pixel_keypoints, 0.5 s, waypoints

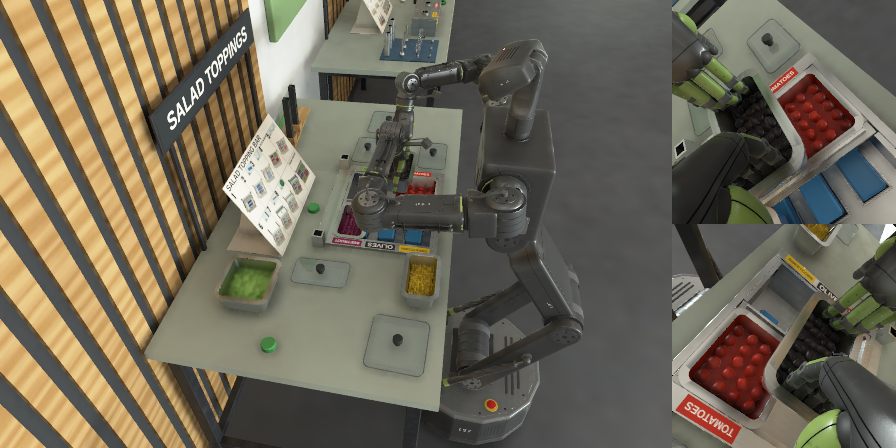R 250 -278 1780, 11 49 86, -20 86 -47, 81, tips 15 -1 125, 21 95 125, 4 95 125, -12 94 122, -28 95 107. L 197 -129 1624, -2 89 45, -24 43 -87, 80, tips 15 1 125, 21 -94 125, 4 -94 125, -12 -94 121, -27 -96 107. Base. Camera 2019, -5 -73 -68

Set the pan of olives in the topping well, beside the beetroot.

R570346503571365501568393507t500500500i499480502m501482499r500498500l500500500 L562387499558448501561435494t500499500i499517501m500517498r500503501l500500500 B520608498
